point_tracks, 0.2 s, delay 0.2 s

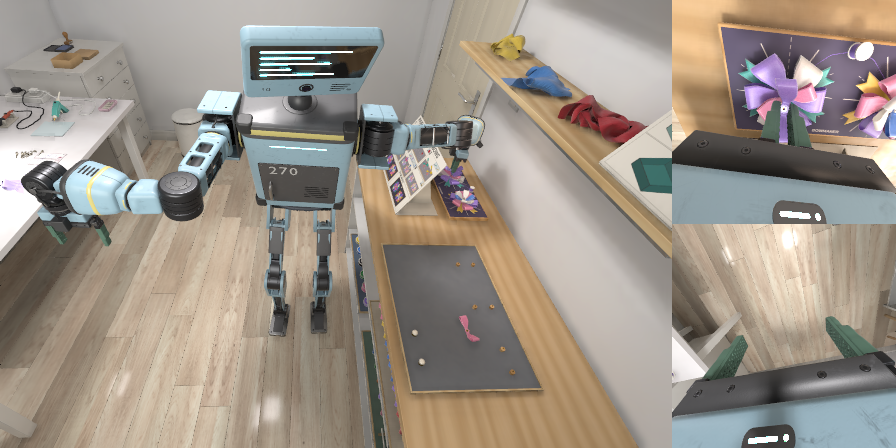R -705 45 947, -8 72 69, 100 5 6, 110. L 568 -267 1632, -8 72 69, -8 69 -72, 11. Base. Camera 969, 8 -72 -69
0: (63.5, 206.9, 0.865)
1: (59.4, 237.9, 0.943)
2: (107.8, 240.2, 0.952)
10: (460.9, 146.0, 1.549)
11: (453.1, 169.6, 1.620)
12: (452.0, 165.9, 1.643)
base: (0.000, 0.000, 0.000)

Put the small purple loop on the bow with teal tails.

10: (460.4, 148.2, 1.555)
11: (452.4, 171.0, 1.630)
12: (451.7, 168.6, 1.645)
